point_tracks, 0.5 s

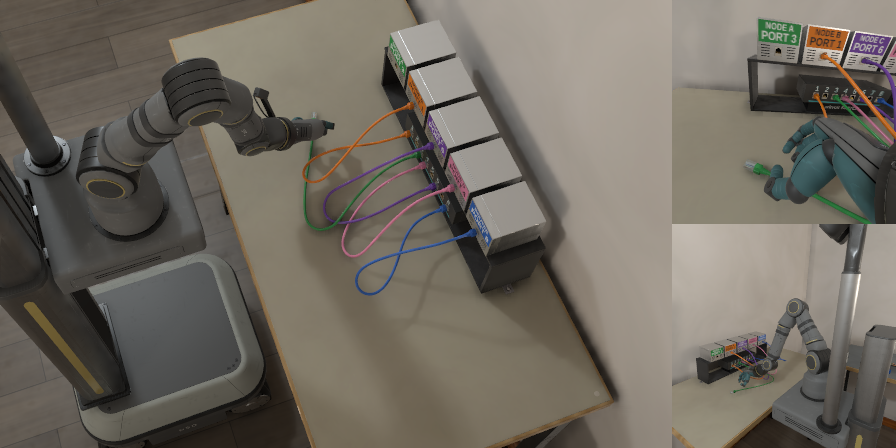R -49 -207 1793, 3 -20 98, 100 7 -2, 11, tips 15 22 91, 14 56 92, 5 36 62. Base. Camera 2351, 2 -45 -89
0: (307.8, 128.5, 1.676)
1: (303.8, 122.7, 1.794)
2: (318.7, 123.8, 1.793)
3: (0.015, 0.022, 0.091)
4: (0.014, 0.056, 0.092)
5: (0.005, 0.036, 0.062)
base: (0.000, 0.000, 0.000)

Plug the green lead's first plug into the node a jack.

0: (310.1, 125.4, 1.718)
1: (305.2, 120.0, 1.836)
2: (320.7, 121.0, 1.836)
3: (0.015, 0.021, 0.091)
4: (0.014, 0.058, 0.092)
